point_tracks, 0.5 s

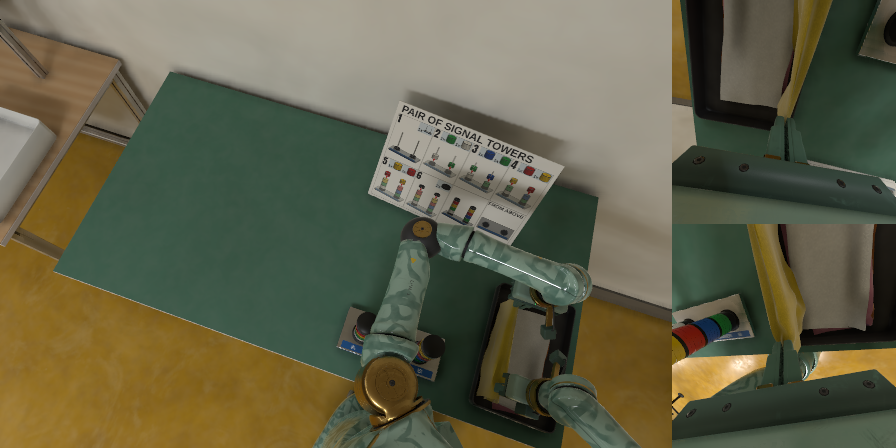R 371 369 986, -26 25 93, 91 40 15, 2. L 440 189 1053, -3 35 94, -94 -33 10, 2. Base. Camera 2005, 0 -35 -94
0: (537.7, 394.4, 0.873)
1: (496.6, 386.4, 0.984)
2: (505.1, 389.8, 0.987)
10: (542.8, 292.2, 0.941)
11: (514.6, 300.6, 1.054)
12: (523.7, 303.9, 1.052)
base: (0.000, 0.000, 0.000)

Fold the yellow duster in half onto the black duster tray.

0: (550.3, 400.1, 0.879)
1: (505.8, 390.4, 0.989)
2: (514.6, 394.2, 0.993)
10: (557.0, 298.1, 0.945)
11: (524.3, 304.4, 1.058)
12: (533.3, 307.9, 1.058)
